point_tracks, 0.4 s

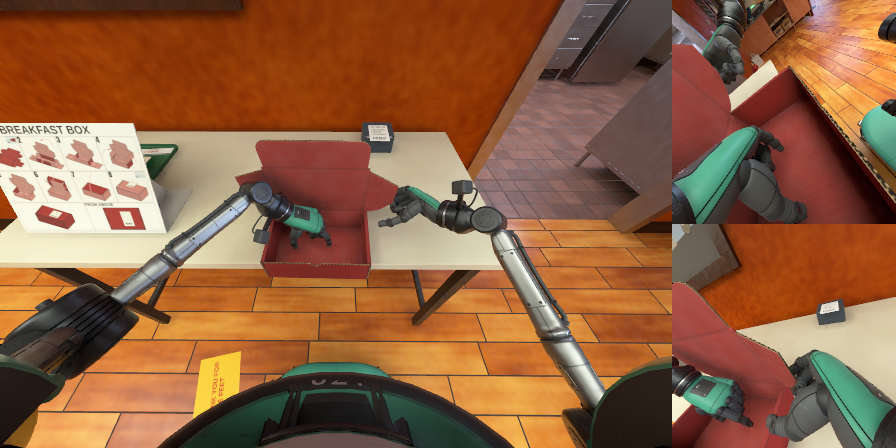R 113 -29 555, -84 34 42, -2 -79 61, 34, tips 15 14 125, 14 84 125, 6 43 74, -10 41 66, -21 39 59. L -66 57 632, 1 62 79, -100 6 -4, 55, tips 16 1 124, 15 -94 126, 6 -44 74, -10 -41 66, -21 -39 60. Base. Head 0 48. Camera 1348, 0 -62 -79
0: (430.1, 192.0, 0.505)
1: (382.3, 219.7, 0.539)
2: (379.2, 203.0, 0.572)
3: (0.015, 0.014, 0.125)
4: (0.014, 0.084, 0.125)
5: (0.006, 0.043, 0.074)
6: (-0.010, 0.041, 0.066)
7: (-0.021, 0.039, 0.059)
10: (306.8, 215.9, 0.537)
11: (298.2, 244.0, 0.630)
12: (324.6, 242.3, 0.633)
13: (0.016, 0.001, 0.124)
14: (0.015, -0.094, 0.126)
15: (0.006, -0.044, 0.074)
16: (-0.010, -0.041, 0.066)
17: (-0.021, -0.039, 0.060)
base: (0.000, 0.000, 0.000)
head: (0.001, 0.836)

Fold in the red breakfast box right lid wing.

0: (406.7, 199.7, 0.478)
1: (358.9, 226.6, 0.526)
2: (359.5, 210.1, 0.558)
4: (0.015, 0.077, 0.126)
5: (0.006, 0.044, 0.075)
7: (-0.022, 0.039, 0.058)
10: (305.5, 220.7, 0.548)
11: (300.4, 248.0, 0.641)
12: (321.2, 246.4, 0.643)
13: (0.020, -0.004, 0.125)
14: (0.016, -0.093, 0.126)
15: (0.006, -0.043, 0.074)
16: (-0.010, -0.040, 0.066)
17: (-0.021, -0.039, 0.059)
